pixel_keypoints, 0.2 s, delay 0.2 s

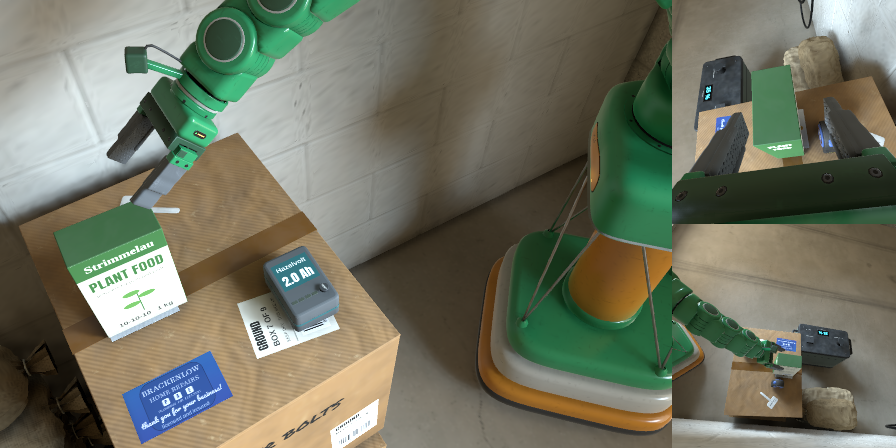R -259 -63 790, -67 70 24, -52 -67 53, 81. Camera 1608, 0 -62 -79

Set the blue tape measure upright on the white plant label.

R356273552310402553287340541
